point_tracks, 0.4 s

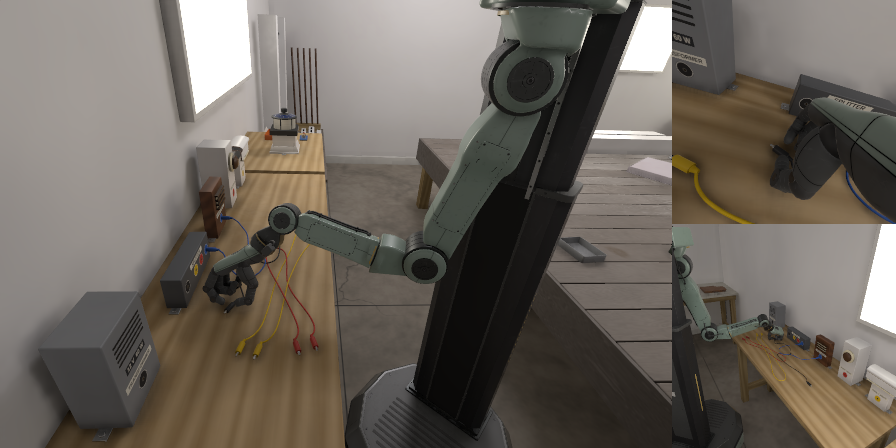R -264 204 879, -8 98 16, -99 -9 9, 12, tips 22 34 129, 23 79 131, 8 53 90, -14 49 80. Base. Camera 627, 4 -87 -49
0: (230.9, 258.1, 0.860)
1: (235.8, 305.2, 0.878)
2: (223.3, 303.7, 0.881)
3: (0.022, 0.034, 0.129)
4: (0.023, 0.079, 0.131)
5: (0.008, 0.053, 0.090)
6: (-0.014, 0.049, 0.080)
base: (0.000, 0.000, 0.000)

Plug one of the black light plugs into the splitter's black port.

0: (231.9, 263.0, 0.866)
1: (236.4, 309.7, 0.884)
2: (224.0, 308.2, 0.887)
3: (0.022, 0.035, 0.129)
